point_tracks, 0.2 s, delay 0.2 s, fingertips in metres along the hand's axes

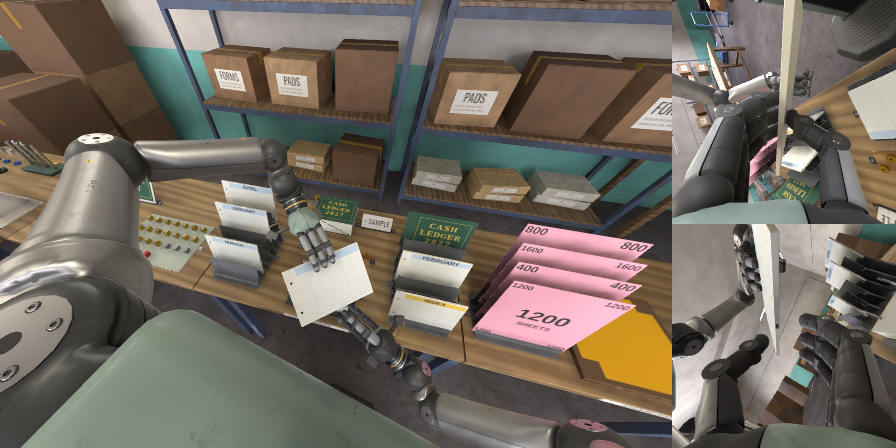R 36 249 601, -76 -64 2, -12 18 98, 35, tips 0 -27 145, 23 26 146, 0 26 147, -23 26 146. L -35 97 580, 44 90 -2, -24 13 96, 0, tips 0 9 143, 23 -9 146, 0 -9 146, -23 -9 146. Base. Camera 819, 0 -66 -75
0: (382.7, 345.2, 0.599)
1: (350.2, 318.3, 0.574)
2: (346.6, 313.6, 0.628)
3 thumb: (0.000, -0.027, 0.145)
4 index: (0.023, 0.026, 0.146)
5 middle: (0.000, 0.026, 0.147)
6 ring: (-0.023, 0.026, 0.146)
10: (301.3, 218.9, 0.581)
11: (320.8, 260.4, 0.589)
12: (322.2, 260.7, 0.570)
13 thumb: (0.000, 0.009, 0.143)
14 index: (0.023, -0.009, 0.146)
15 middle: (0.000, -0.009, 0.146)
16 ring: (-0.023, -0.009, 0.146)
base: (0.000, 0.000, 0.000)

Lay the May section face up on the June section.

0: (377.3, 327.0, 0.578)
1: (343.2, 298.3, 0.555)
2: (340.1, 295.4, 0.609)
4 index: (0.023, 0.025, 0.146)
5 middle: (0.000, 0.025, 0.147)
6 ring: (-0.023, 0.025, 0.147)
10: (301.3, 218.7, 0.582)
11: (320.8, 260.2, 0.590)
12: (322.2, 260.4, 0.570)
13 thumb: (0.000, -0.008, 0.135)
14 index: (0.023, 0.006, 0.139)
15 middle: (0.000, 0.007, 0.139)
16 ring: (-0.023, 0.006, 0.138)
